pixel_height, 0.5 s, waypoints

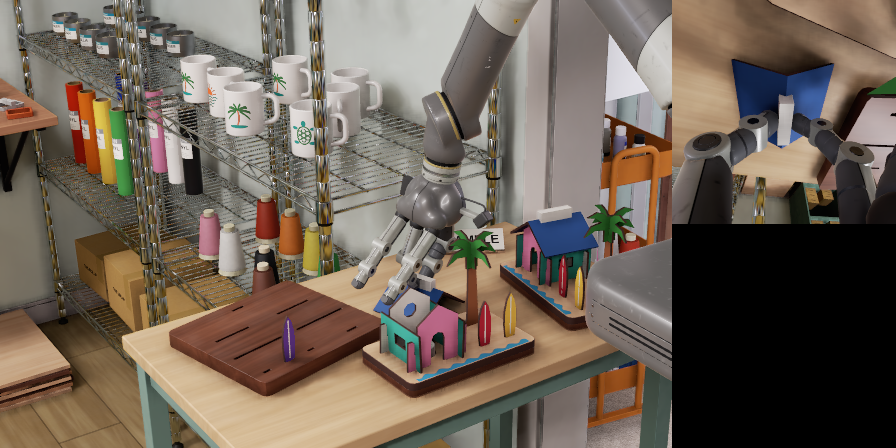R 109 776 1662, -18 98 6, -65 -7 -75, 10, tips 0 -17 176, 30 124 157, 0 16 178, -30 124 157. Camera 837, -1 38 93, 100 4 0

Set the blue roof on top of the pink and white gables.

R419268069500500500490t500526486i500485512m500461478r500485512
